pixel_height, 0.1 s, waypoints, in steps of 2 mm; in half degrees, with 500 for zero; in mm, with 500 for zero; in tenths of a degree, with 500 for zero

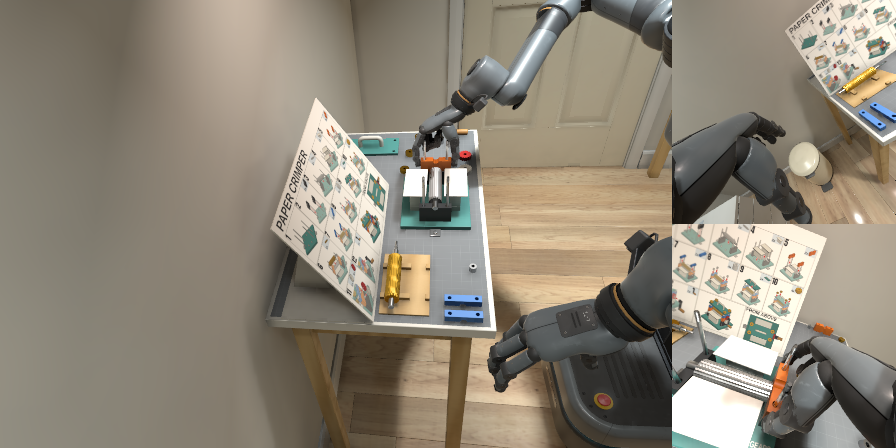R 144 730 947, -6 95 -30, -96 3 28, 47, tips 17 3 124, 27 86 125, 6 45 63, -14 43 57. L 196 611 332, 0 100 0, 100 0 -8, 96, tips 17 13 122, 29 -106 123, 6 -107 125, -18 -107 121. Base. Camera 1609, -9 69 72, 99 14 0

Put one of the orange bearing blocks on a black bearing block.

R434159439500500499508t500494500i500505500m500500502r500499501 L542360499500501500500 B500500500
